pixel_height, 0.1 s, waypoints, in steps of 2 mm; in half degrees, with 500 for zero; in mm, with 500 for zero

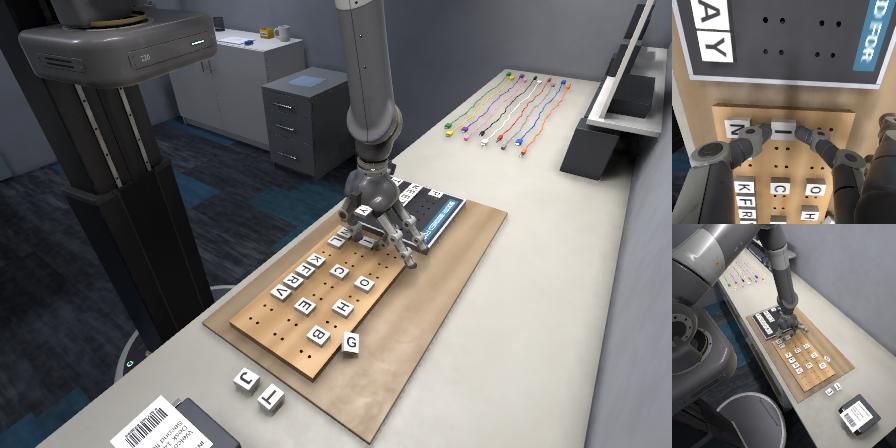R 65 544 662, -1 100 0, 81 0 -58, 29, tips 0 -28 176, 30 121 160, 0 24 178, -30 121 160. Camera 1373, -1 60 80, 100 2 0

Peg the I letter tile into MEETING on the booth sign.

R368235418500499500485t500507498i500492506m500491498r500492506
